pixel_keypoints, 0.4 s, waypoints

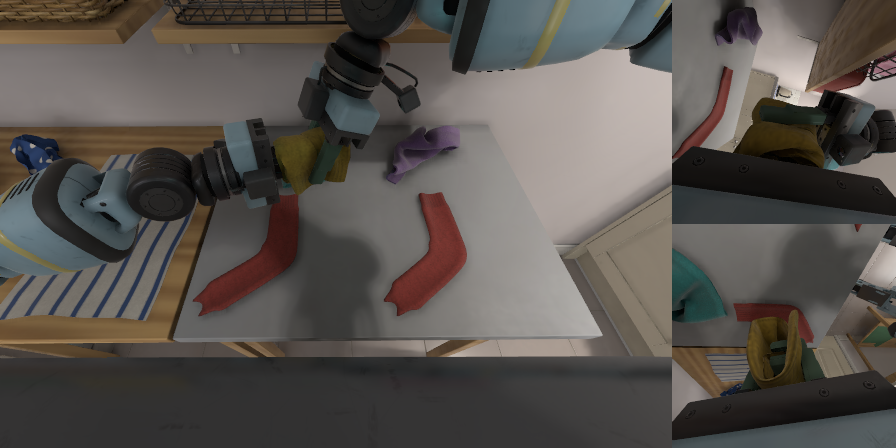R -35 -87 387, -39 64 67, 36 77 -53, 35. L -20 -101 376, 94 -25 25, 5 -60 -80, 8. Base. Head 0 56. Camera 467, 0 -56 -83

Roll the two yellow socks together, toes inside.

R509293501471395498482428504 L406419504490380499490408508 B500500500 E500499
